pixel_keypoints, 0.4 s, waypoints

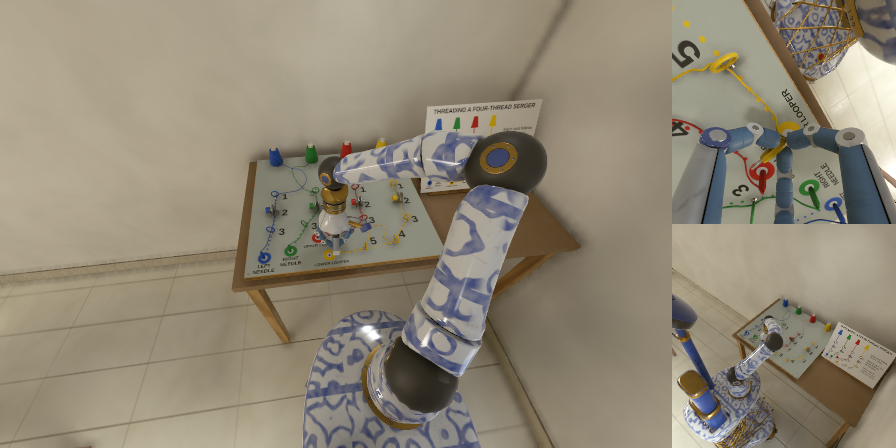R -3 70 726, 1 75 66, -83 38 -42, 10, tips 0 -13 132, 10 6 131, -11 7 133. Base. Head -6 51. Camera 1426, 0 -62 -78

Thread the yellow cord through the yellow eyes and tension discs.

R496485512501529506497535507t500501500i500500500m501499499 B500500500 E501500
